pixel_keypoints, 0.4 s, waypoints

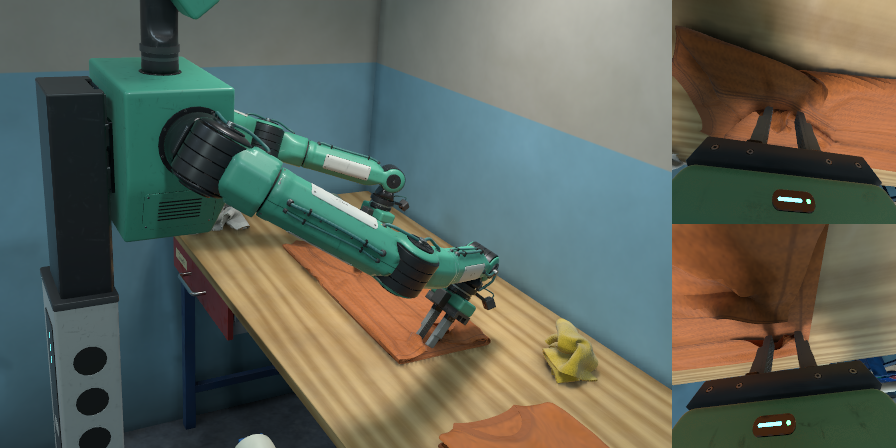R 205 257 1731, -56 83 4, 47 35 -81, 31. L 79 65 2162, -35 91 20, 45 35 -82, 33. Base. Camera 1696, 6 -93 -37

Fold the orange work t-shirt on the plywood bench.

R620599500585657503599675499 L543474501535538501524525504 B501500500
